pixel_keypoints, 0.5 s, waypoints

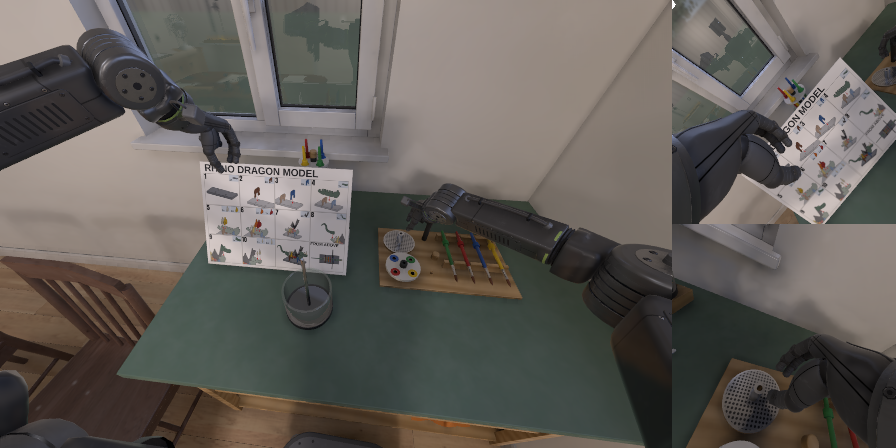R 221 -1 711, -25 62 74, 38 -64 67, 26, tips 13 20 104, 20 59 105, 5 58 105, -8 34 56, -18 33 50. L -222 -124 481, 0 72 69, -31 66 -69, 26, tips 13 -20 104, 20 -59 105, 5 -58 105, -8 -34 56, -18 -33 50. Base. Camera 1395, 0 -72 -69

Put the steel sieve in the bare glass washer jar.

R585472552563520544567502549t500499500i500500500m500500500r500500500l500500500 L368311500t500501500i500501500m500500500r500500500l500500499
